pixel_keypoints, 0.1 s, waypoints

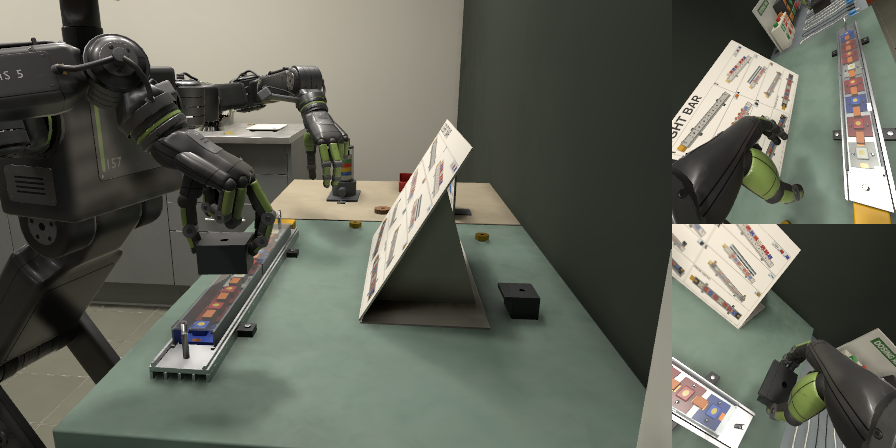R -130 21 645, 2 96 27, 100 -1 -4, 53, tips 15 12 124, 24 80 125, 6 80 125, -10 43 56, -22 42 51. L -31 -99 1150, 1 96 28, -46 -24 85, 71, tips 14 -4 124, 24 -90 125, 6 -90 126, -10 -40 66, -21 -39 59. Base. Camera 368, 0 -96 -28

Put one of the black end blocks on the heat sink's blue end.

R386374502368524502416525503t501522497i499490499m500489498r500500500l500500500 L484344502475424504496435499t500500500m500500500r500500499l500500499 B466514451
